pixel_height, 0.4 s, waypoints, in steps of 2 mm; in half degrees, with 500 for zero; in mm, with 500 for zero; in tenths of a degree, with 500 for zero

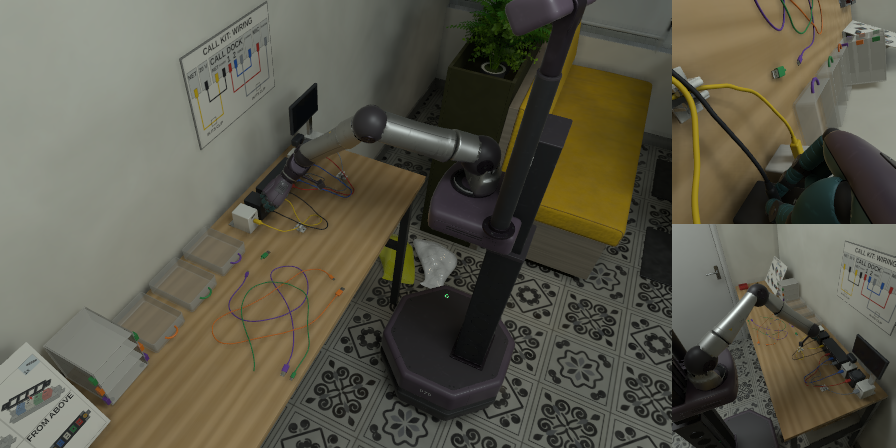R -230 1238 1286, -51 82 27, -37 8 -93, 0, tips 18 38 124, 16 57 126, 7 45 62, -10 43 56, -22 42 51. Base. Camera 2112, 0 72 70, 100 0 0

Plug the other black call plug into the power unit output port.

R268207437496507503501t502530486i506467482m500500500r500500500l501499501 B500500500
